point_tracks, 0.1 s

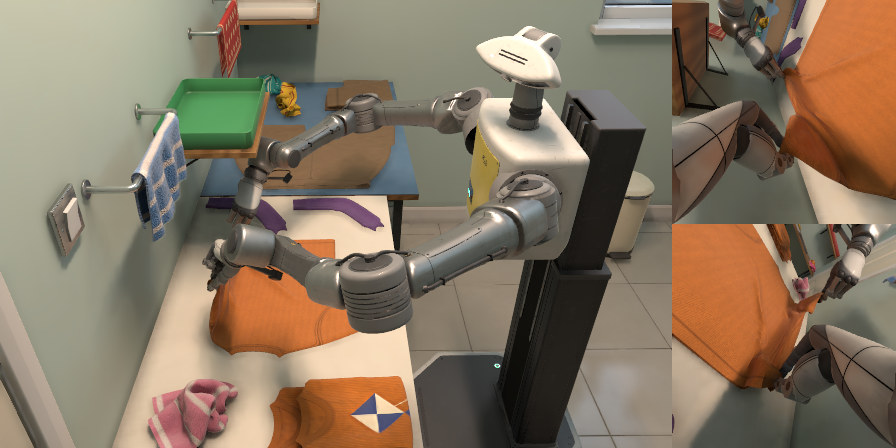R -272 20 1607, -46 75 48, -3 53 -85, 0, tips 17 42 133, 18 59 134, 7 48 68, -11 46 60. L -280 135 1318, -56 72 42, 11 56 -82, 0, tips 18 -43 132, 18 -60 133, 7 -48 68, -11 -46 60. Base. Camera 984, -1 -82 -57
0: (252.9, 196.5, 1.550)
1: (236.4, 228.2, 1.616)
2: (235.1, 232.1, 1.599)
3: (0.017, 0.042, 0.133)
4: (0.018, 0.059, 0.134)
5: (0.007, 0.048, 0.068)
6: (-0.011, 0.046, 0.060)
10: (236.5, 245.2, 1.268)
11: (210.4, 285.6, 1.310)
12: (210.9, 279.9, 1.327)
13: (0.018, -0.043, 0.132)
14: (0.018, -0.060, 0.133)
15: (0.007, -0.048, 0.068)
16: (-0.011, -0.046, 0.060)
base: (0.000, 0.000, 0.000)

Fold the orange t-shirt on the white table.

0: (258.8, 197.7, 1.552)
1: (239.7, 228.2, 1.616)
2: (238.5, 232.1, 1.599)
3: (0.018, 0.052, 0.129)
4: (0.020, 0.050, 0.131)
5: (0.007, 0.048, 0.069)
10: (246.8, 245.5, 1.269)
11: (219.1, 285.1, 1.311)
12: (219.6, 279.4, 1.327)
13: (0.018, -0.051, 0.130)
14: (0.019, -0.052, 0.130)
16: (-0.011, -0.045, 0.061)
